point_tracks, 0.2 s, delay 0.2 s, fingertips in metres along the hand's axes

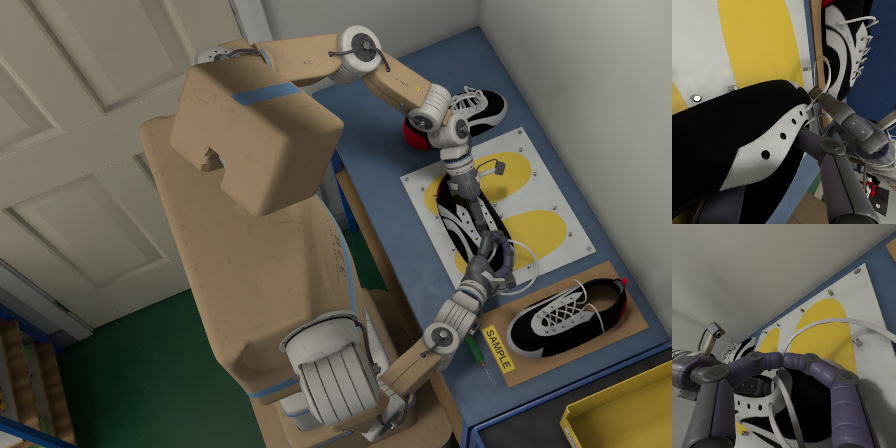R 355 32 1707, 54 -67 52, 49 75 45, 0, tips 0 -8 130, 0 5 131. L 313 17 1745, 36 88 31, 1 33 -95, 0, tips 0 6 147, 0 -8 148. Base. Camera 1660, -12 -41 -90
0: (479.7, 279.0, 1.645)
1: (503.5, 235.0, 1.702)
2: (507.3, 242.1, 1.711)
3 thumb: (0.000, -0.008, 0.130)
4 index: (0.000, 0.005, 0.131)
10: (464.7, 180.6, 1.708)
11: (482.9, 232.8, 1.735)
12: (481.3, 229.6, 1.754)
13 thumb: (0.000, 0.006, 0.147)
14 index: (0.000, -0.008, 0.148)
base: (0.000, 0.000, 0.000)

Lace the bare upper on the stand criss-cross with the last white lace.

0: (479.8, 279.0, 1.644)
1: (501.8, 231.8, 1.698)
2: (509.2, 245.4, 1.715)
3 thumb: (0.000, -0.018, 0.130)
4 index: (0.000, 0.018, 0.130)
10: (464.6, 180.6, 1.708)
11: (482.8, 232.8, 1.736)
12: (481.1, 229.6, 1.754)
13 thumb: (0.000, -0.008, 0.141)
14 index: (0.000, 0.012, 0.138)
